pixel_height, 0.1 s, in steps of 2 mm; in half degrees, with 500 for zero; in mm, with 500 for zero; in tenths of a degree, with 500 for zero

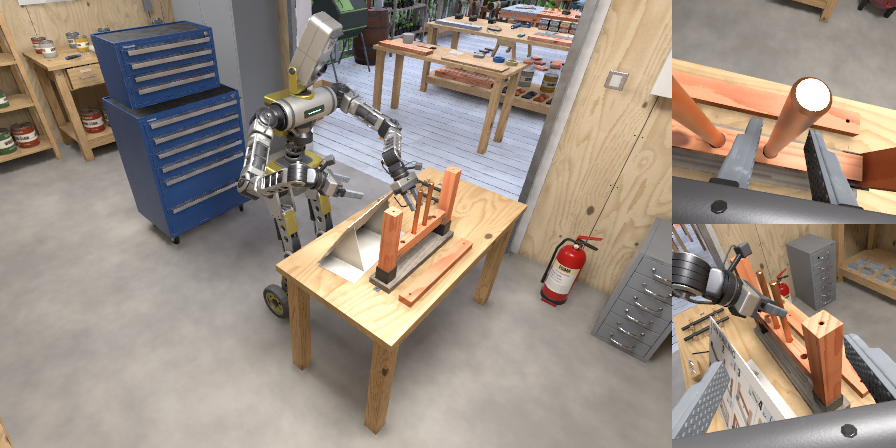R 69 715 1177, 85 40 35, 38 0 -92, 100. L 327 872 1309, 49 75 -45, -67 -1 -74, 38. Base. Camera 1860, 1 59 80, 100 -2 0

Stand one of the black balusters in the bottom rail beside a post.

R351186573 L413200500498500502500 B500500500
